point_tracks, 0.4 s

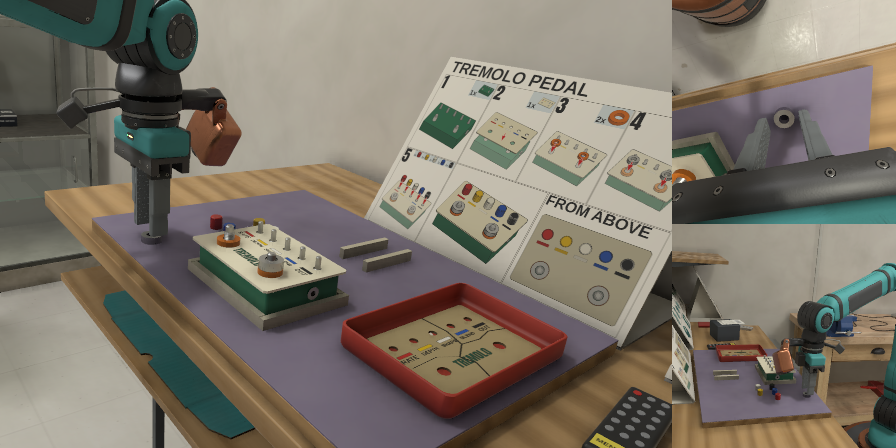R -230 -5 722, -11 94 34, -64 -32 70, 36. Camera 312, 11 -93 -34
0: (149.5, 122.9, 0.682)
1: (159.3, 226.2, 0.703)
2: (140.6, 212.0, 0.742)

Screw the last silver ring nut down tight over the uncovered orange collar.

0: (151.0, 129.7, 0.685)
1: (160.6, 232.3, 0.706)
2: (142.0, 217.8, 0.745)
